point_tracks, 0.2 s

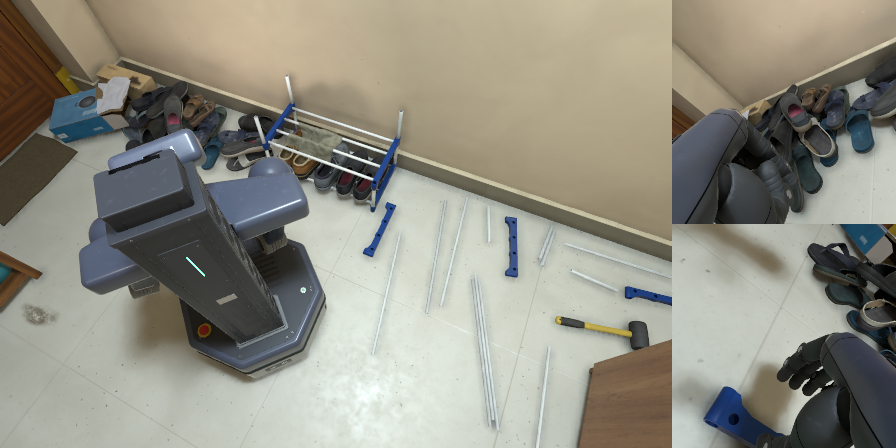R -512 -53 1740, 5 48 88, -89 -38 25, 52, tips 15 13 124, 21 80 126, 4 81 125, -12 81 122, -27 83 109. L -711 -177 1520, 1 15 99, 11 98 -15, 0, tips 21 -44 80, 17 -47 124, 7 -43 74, -10 -40 66, -22 -38 60. Base. Camera 1586, -5 -48 -88
0: (211.3, 196.6, 1.635)
1: (226.6, 214.2, 1.731)
2: (213.4, 208.2, 1.749)
3: (0.015, 0.013, 0.124)
4: (0.021, 0.080, 0.126)
5: (0.004, 0.081, 0.125)
6: (-0.012, 0.081, 0.122)
7: (-0.027, 0.083, 0.109)
10: (136.0, 168.6, 1.401)
11: (152.1, 179.9, 1.519)
12: (151.9, 174.9, 1.522)
13: (0.021, -0.044, 0.080)
14: (0.017, -0.047, 0.124)
15: (0.007, -0.043, 0.074)
16: (-0.010, -0.040, 0.066)
17: (-0.022, -0.038, 0.060)
base: (0.000, 0.000, 0.000)

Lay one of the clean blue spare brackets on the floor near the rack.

0: (212.5, 195.5, 1.638)
1: (227.7, 213.1, 1.734)
2: (214.6, 207.1, 1.752)
3: (0.015, 0.014, 0.124)
4: (0.021, 0.081, 0.125)
6: (-0.012, 0.080, 0.122)
10: (136.1, 168.5, 1.401)
11: (152.1, 179.9, 1.518)
12: (151.9, 174.9, 1.521)
13: (0.022, -0.044, 0.080)
14: (0.017, -0.047, 0.125)
17: (-0.023, -0.039, 0.061)
